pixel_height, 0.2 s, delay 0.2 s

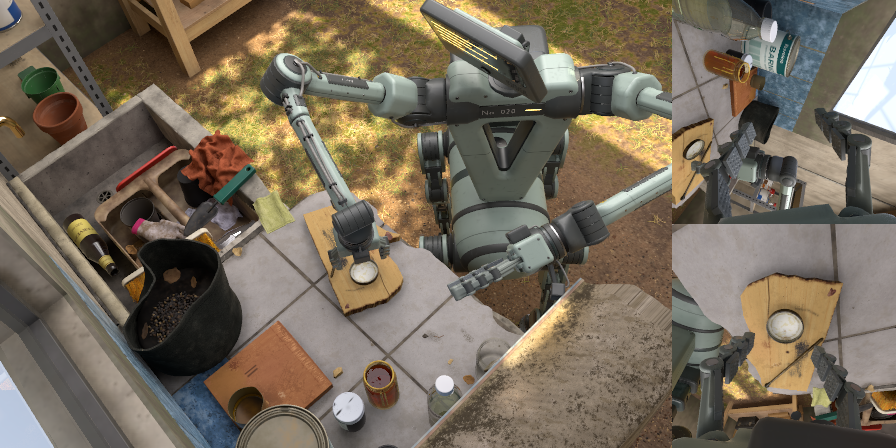R -123 1222 741, -5 97 25, -98 0 -20, 85. L 62 1034 550, -92 21 -33, 0 -85 -53, 88. Camera 1303, -12 82 56, 99 14 0

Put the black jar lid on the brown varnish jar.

R362266044500500500500 L456289268
